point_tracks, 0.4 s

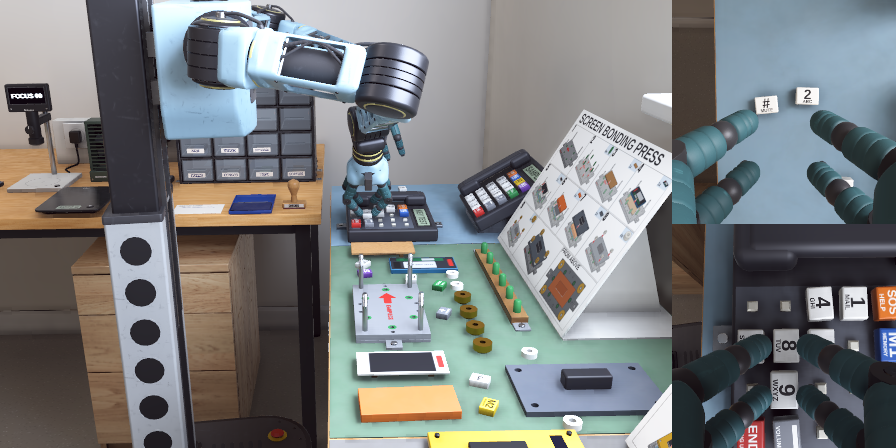R 64 -41 1460, 2 68 73, 100 -2 -1, 14, tips 19 -15 131, 19 15 131, -19 16 131, -19 -16 131. L 140 -180 1709, 32 89 31, 0 33 -94, 30, tips 19 23 131, 19 -23 131, -19 -24 131, -19 23 131. Base. Camera 501, -2 -94 -33
0: (366.6, 160.8, 1.372)
1: (357.6, 203.7, 1.460)
2: (373.9, 203.3, 1.460)
3: (0.019, -0.015, 0.131)
4: (0.019, 0.015, 0.131)
5: (-0.019, 0.016, 0.131)
6: (-0.019, -0.016, 0.131)
10: (377.3, 103.1, 1.672)
11: (393.0, 151.8, 1.686)
12: (391.3, 147.1, 1.733)
13: (0.019, 0.023, 0.131)
14: (0.019, -0.023, 0.131)
15: (-0.019, -0.024, 0.131)
16: (-0.019, 0.023, 0.131)
base: (0.000, 0.000, 0.000)

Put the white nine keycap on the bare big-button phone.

0: (366.9, 161.8, 1.372)
1: (357.9, 204.6, 1.460)
2: (374.1, 204.3, 1.460)
5: (-0.019, 0.010, 0.129)
6: (-0.019, -0.009, 0.129)
10: (377.3, 103.1, 1.671)
11: (393.0, 151.8, 1.685)
12: (391.4, 147.1, 1.733)
14: (0.019, -0.024, 0.131)
16: (-0.019, 0.024, 0.131)
